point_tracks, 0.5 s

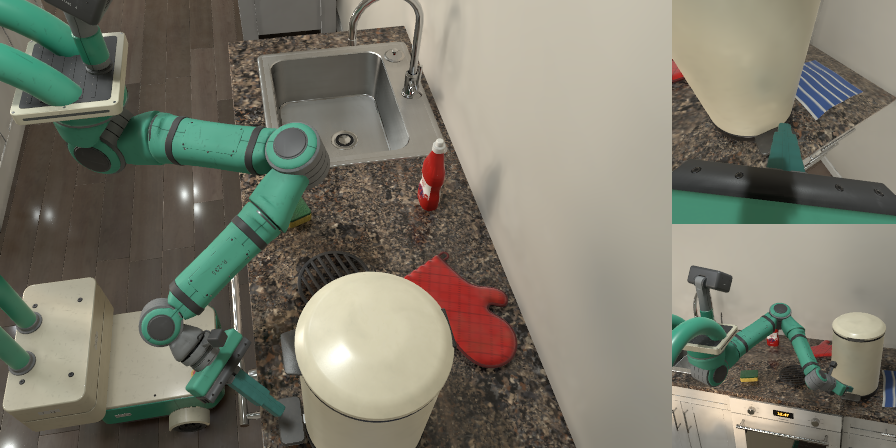R -113 350 1071, 71 65 27, -44 71 -54, 0. Camera 2085, 1 -60 -80
0: (226.8, 371.1, 1.039)
1: (277.8, 402.9, 1.077)
2: (272.5, 412.3, 1.066)

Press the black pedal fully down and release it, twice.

0: (235.6, 375.1, 1.057)
1: (285.4, 406.3, 1.095)
2: (280.2, 415.7, 1.084)
